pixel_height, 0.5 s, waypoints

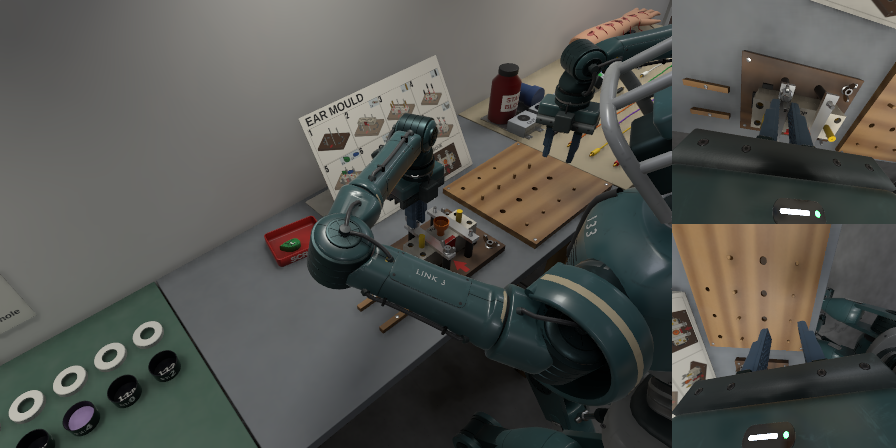R 421 615 841, 0 100 0, 82 0 -58, 38. L 99 659 715, 2 100 0, 80 -2 60, 14. Base. Camera 751, -7 67 73, 99 10 0

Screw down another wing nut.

R558152136 L415219089500500500486 B500500500
